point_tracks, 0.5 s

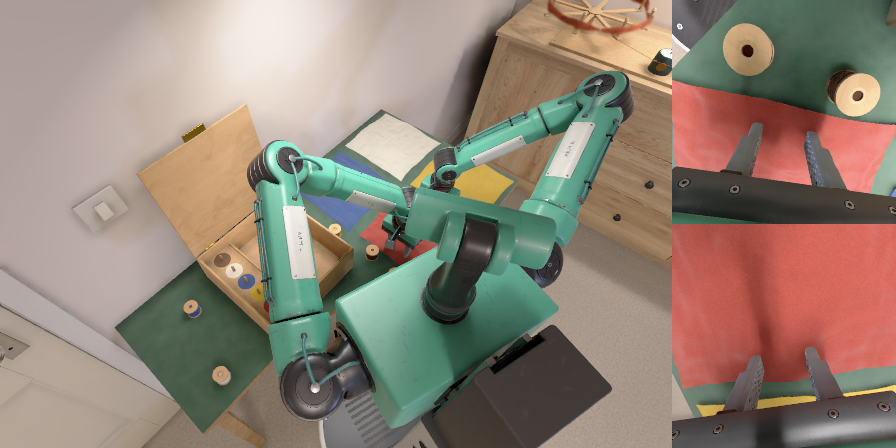R 312 -42 1229, 3 58 81, -76 -51 39, 45. L 187 72 1150, 1 58 82, -75 -53 39, 45. Base. Camera 1019, -2 -58 -82
0: (440.0, 185.0, 1.132)
1: (441.5, 215.1, 1.216)
2: (424.0, 204.9, 1.242)
10: (402.9, 223.9, 1.052)
11: (388.8, 241.1, 1.162)
12: (406.7, 253.2, 1.137)
base: (0.000, 0.000, 0.000)

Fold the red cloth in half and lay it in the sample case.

0: (439.5, 188.0, 1.143)
1: (440.9, 217.6, 1.227)
2: (423.6, 207.4, 1.253)
10: (402.5, 226.4, 1.062)
11: (388.7, 243.1, 1.173)
12: (406.4, 255.2, 1.148)
